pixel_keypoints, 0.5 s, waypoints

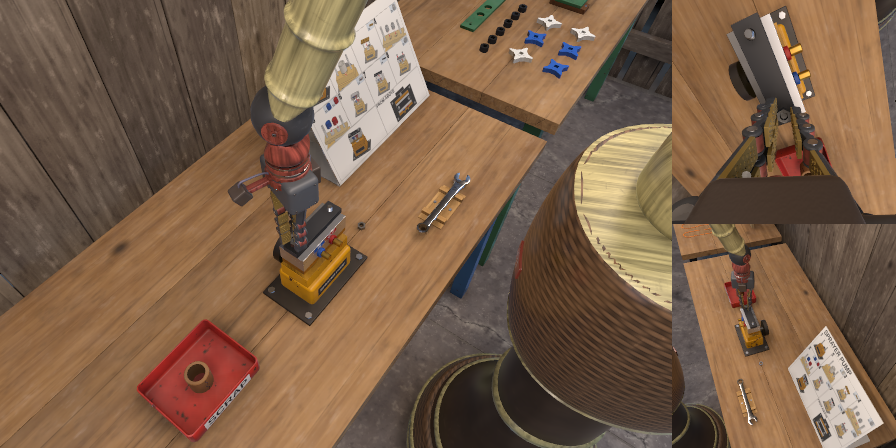R -70 22 869, 0 60 80, 56 67 -49, 16. Camera 902, 0 -60 -80

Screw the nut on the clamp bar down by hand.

R454452499460501506458537490
